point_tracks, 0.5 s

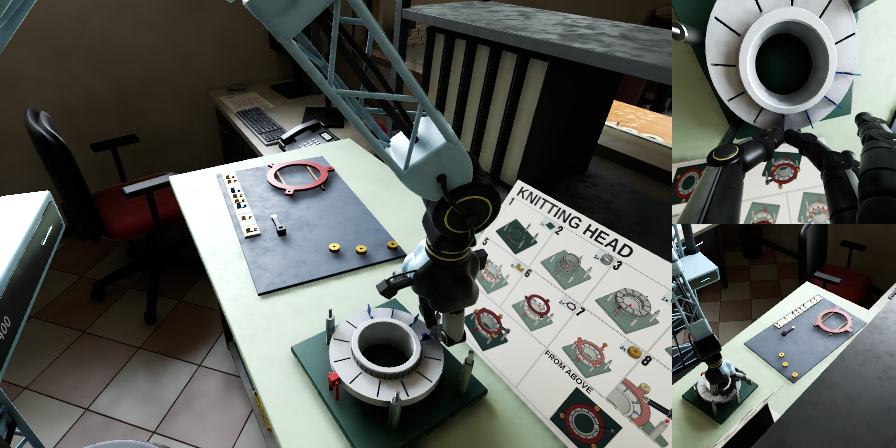R 163 166 690, 7 74 67, -29 -63 72, 0, tips 0 -11 175, 30 100 174, 0 9 177, -30 94 177. Base. Camera 632, 0 -82 -57
0: (441.5, 276.5, 0.610)
1: (436.6, 328.6, 0.683)
2: (431.0, 318.9, 0.698)
3: (0.000, -0.011, 0.175)
4: (0.030, 0.100, 0.174)
5: (0.000, 0.009, 0.177)
6: (-0.030, 0.094, 0.177)
base: (0.000, 0.000, 0.000)

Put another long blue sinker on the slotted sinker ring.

0: (440.1, 281.6, 0.615)
1: (435.5, 332.9, 0.688)
2: (429.8, 322.9, 0.703)
3: (0.000, -0.002, 0.171)
4: (0.030, 0.100, 0.175)
5: (0.000, -0.006, 0.170)
6: (-0.030, 0.095, 0.177)
